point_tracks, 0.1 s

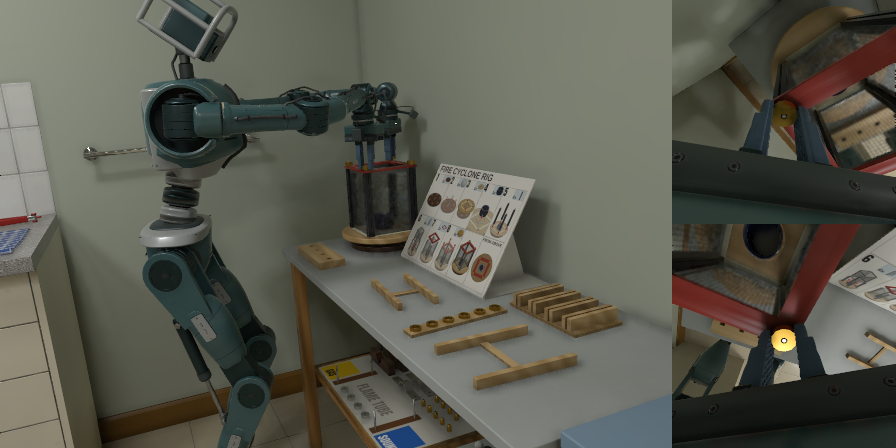R 91 -177 1703, 8 97 23, 83 6 -55, 23. L 182 -227 1888, 8 97 23, -45 24 -86, 23. Base. Camera 1251, -8 -97 -23
0: (362.5, 123.9, 1.676)
1: (359.0, 164.2, 1.715)
2: (371.4, 164.3, 1.692)
10: (387.5, 118.5, 1.860)
11: (387.1, 155.8, 1.869)
12: (391.9, 154.0, 1.907)
base: (0.000, 0.000, 0.000)

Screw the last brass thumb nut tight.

0: (362.6, 123.9, 1.676)
1: (363.5, 163.9, 1.712)
2: (366.9, 164.5, 1.695)
10: (387.5, 118.4, 1.861)
11: (387.2, 155.3, 1.883)
12: (391.9, 154.5, 1.894)
